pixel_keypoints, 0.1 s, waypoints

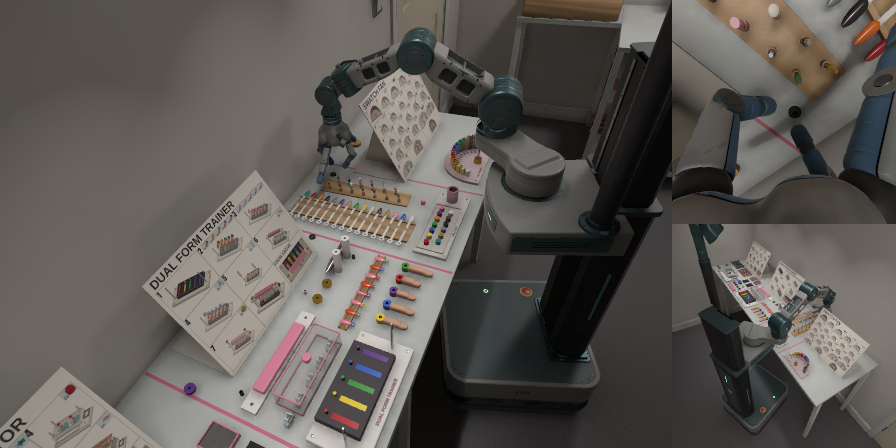R 7 -208 1518, 11 72 69, -88 -25 40, 32, tips 0 -25 158, 124 0 138, 0 25 158, -124 0 138. Base. Camera 1721, -10 -73 -68

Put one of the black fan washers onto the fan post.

R496362503508410501492405504t500500500i500500499m500500500r500500500 B500500500
